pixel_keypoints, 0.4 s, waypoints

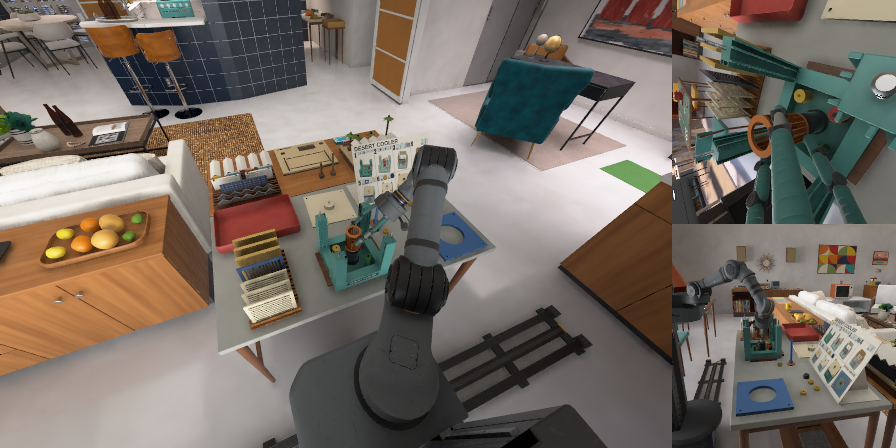R 77 48 909, -69 66 30, 0 -42 91, 66. Base. Camera 853, 0 -67 -74

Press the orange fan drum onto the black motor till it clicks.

R543487505521525511519511499
